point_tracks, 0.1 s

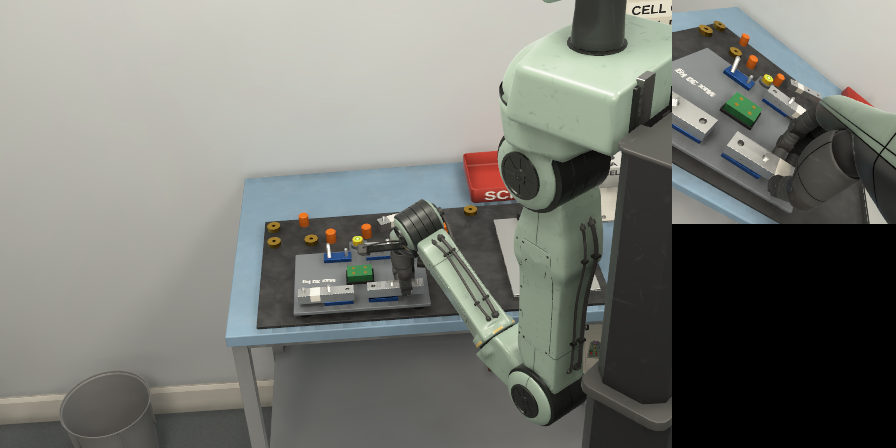R 136 115 1825, 6 81 59, 0 -59 81, 18, tips 19 38 148, 31 74 150, 8 75 150, -13 52 68. Base. Camera 1222, -8 -81 -58
0: (403.2, 232.6, 1.755)
1: (404.8, 287.9, 1.810)
2: (403.6, 275.5, 1.841)
3: (0.019, 0.038, 0.148)
4: (0.031, 0.074, 0.150)
5: (0.008, 0.075, 0.150)
6: (-0.013, 0.052, 0.068)
base: (0.000, 0.000, 0.000)

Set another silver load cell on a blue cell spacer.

0: (403.3, 234.6, 1.757)
1: (404.6, 287.2, 1.819)
2: (403.9, 279.6, 1.837)
3: (0.022, 0.067, 0.137)
4: (0.029, 0.060, 0.145)
5: (0.007, 0.060, 0.144)
